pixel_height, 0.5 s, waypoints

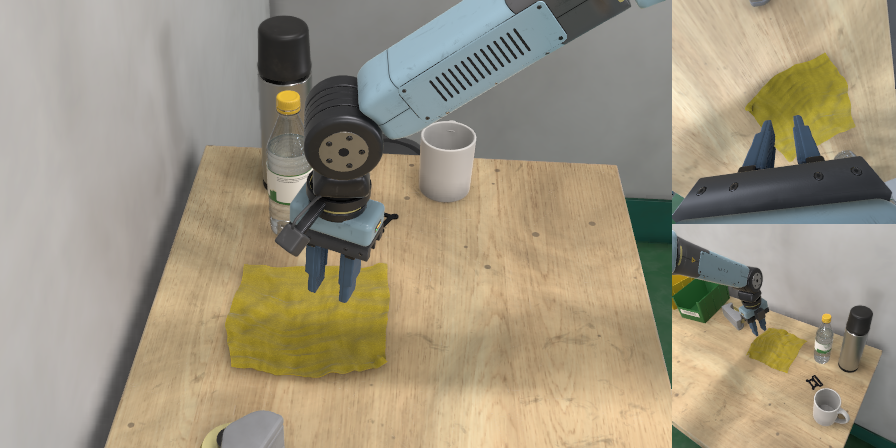R -3 768 863, -5 100 6, -92 -7 38, 28. Camera 879, 0 62 78, 100 0 0

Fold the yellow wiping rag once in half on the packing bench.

R228249106494463493531
